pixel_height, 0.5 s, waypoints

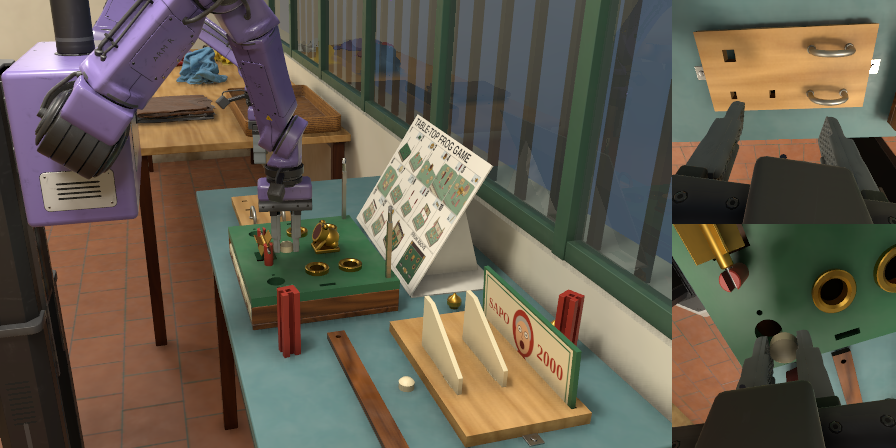R -89 515 1144, 0 100 0, 100 0 10, 24. L -181 481 1604, -1 100 0, 4 0 -100, 69. Base. Camera 653, 0 38 92, 100 0 0

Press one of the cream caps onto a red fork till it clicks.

R268233133501481501476 L260153172500500500500 B500500500
